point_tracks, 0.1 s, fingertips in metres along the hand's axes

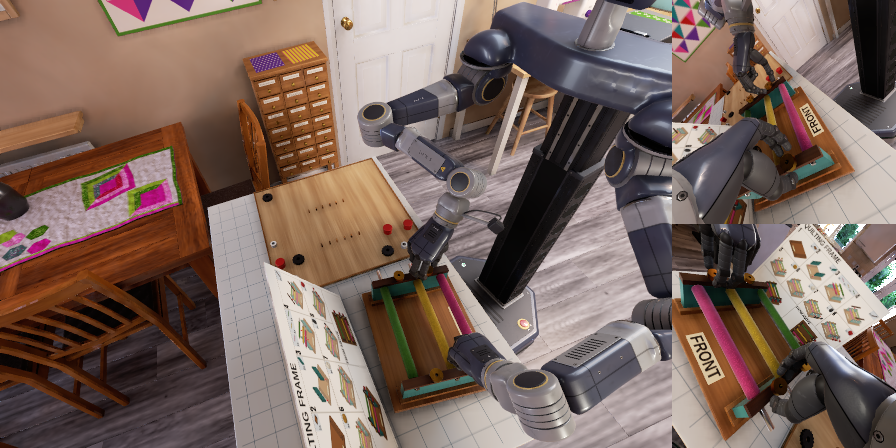R 233 113 841, 10 64 76, -76 55 -35, 32, tips 15 24 124, 24 70 125, 7 71 125, -10 40 66, -22 39 59. L 281 292 683, 10 64 76, 28 71 -64, 32, tips 15 -23 124, 24 -71 125, 6 -70 125, -10 -40 66, -21 -39 60. Base. Camera 1715, -10 -64 -76
0: (432.7, 238.9, 0.750)
1: (433.7, 261.5, 0.850)
2: (420.3, 273.6, 0.832)
3 thumb: (0.015, 0.024, 0.124)
4 index: (0.024, 0.070, 0.125)
5 middle: (0.007, 0.071, 0.125)
6 ring: (-0.010, 0.040, 0.066)
7 little: (-0.022, 0.039, 0.059)
10: (485.7, 343.5, 0.592)
11: (478.8, 377.8, 0.666)
12: (465.1, 352.9, 0.700)
13 thumb: (0.015, -0.023, 0.124)
14 index: (0.024, -0.071, 0.125)
15 middle: (0.006, -0.070, 0.125)
16 ring: (-0.010, -0.040, 0.066)
17 little: (-0.021, -0.039, 0.060)
base: (0.000, 0.000, 0.000)

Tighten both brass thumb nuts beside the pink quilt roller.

0: (432.3, 238.3, 0.750)
1: (429.7, 259.1, 0.855)
2: (423.6, 275.1, 0.827)
4 index: (0.024, 0.069, 0.125)
7 little: (-0.021, 0.039, 0.059)
10: (485.7, 343.6, 0.592)
11: (482.9, 375.0, 0.669)
12: (461.0, 355.5, 0.697)
13 thumb: (0.015, -0.024, 0.124)
